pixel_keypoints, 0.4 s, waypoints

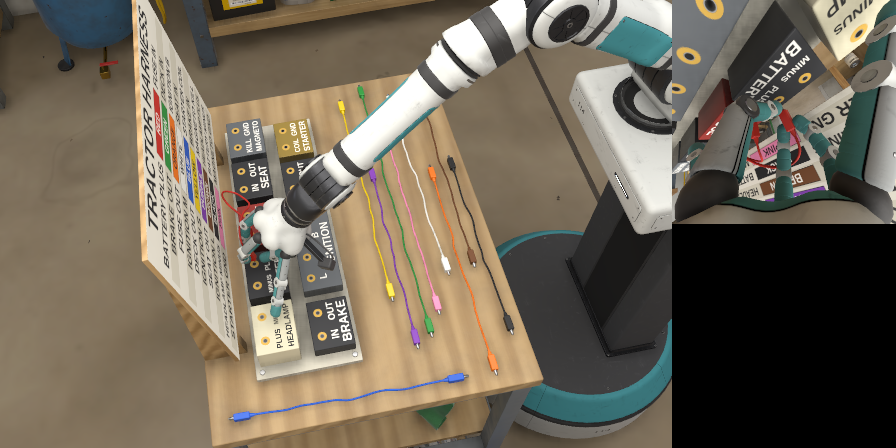R -144 54 1255, -52 47 71, -86 -28 -44, 21, tips 0 -17 147, 113 -37 129, 11 15 147, -11 15 147, -113 -36 129. Base. Camera 1171, -5 -55 -84

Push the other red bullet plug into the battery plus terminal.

R448502507424551504412546509t500499500i500500500m486498494r515498494l500500500 B500500500
